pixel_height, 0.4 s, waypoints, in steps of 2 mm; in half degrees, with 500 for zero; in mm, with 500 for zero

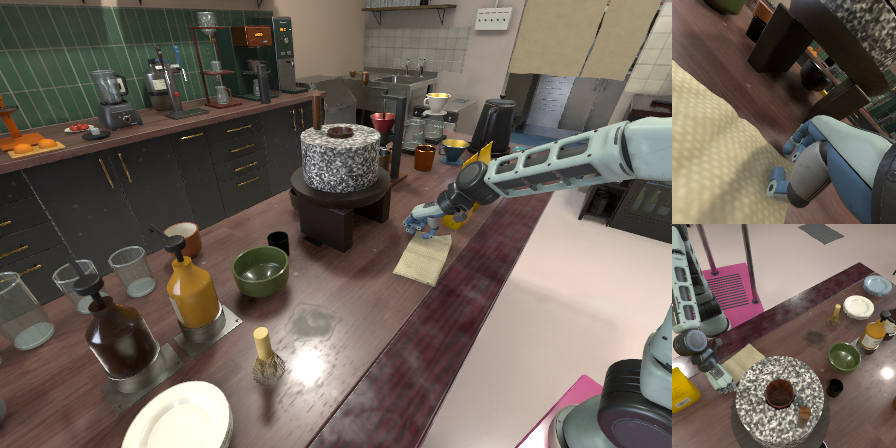R 221 493 697, -6 100 3, -88 -7 47, 11, tips 15 23 91, 14 56 91, 5 36 62, -8 34 55, -18 33 50. Camera 1406, -1 54 84, 100 1 0

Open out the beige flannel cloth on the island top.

R417236455t500499500i500500501m500500500r500500500l500500500
